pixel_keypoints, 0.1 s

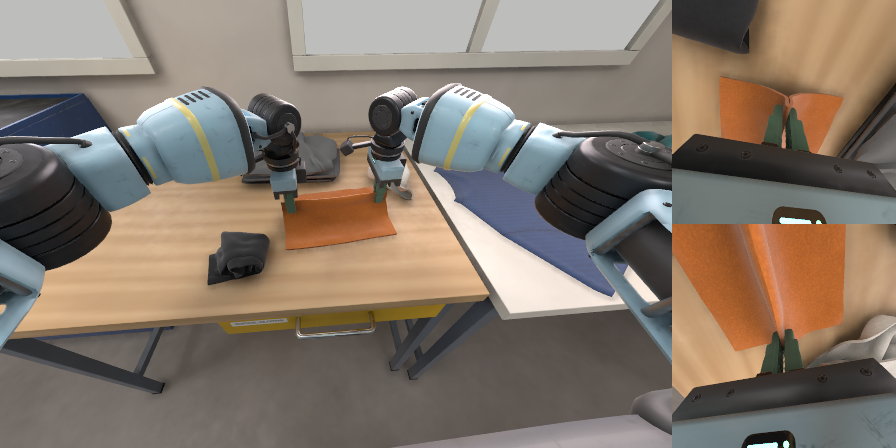R 107 -71 573, 0 66 75, -15 -74 66, 4. L -109 -44 546, -1 66 75, -15 -75 65, 7. Base. Head -6 46. Camera 1211, 0 -70 -72

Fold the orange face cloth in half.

R550378455542447475540440465 L442392457452449476452464468 E500499
